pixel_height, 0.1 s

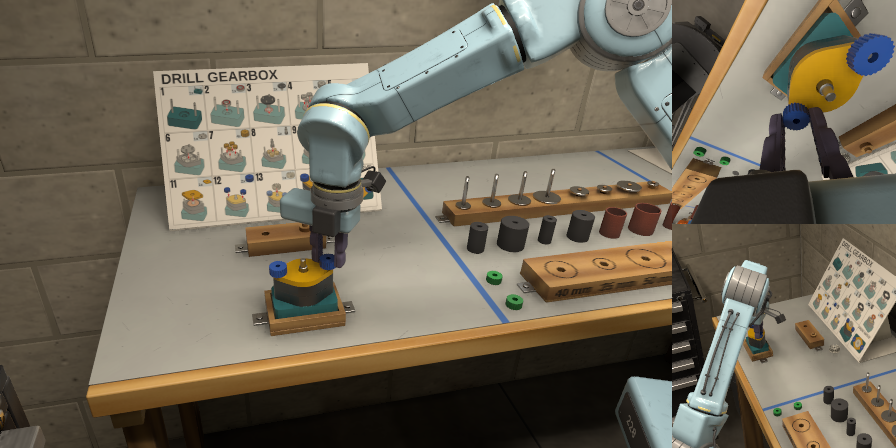R 6 404 605, 0 100 0, -91 0 41, 24. Base. Camera 506, 1 50 87, 100 -1 0

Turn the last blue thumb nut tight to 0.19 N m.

R332258101500552500476 B500500500
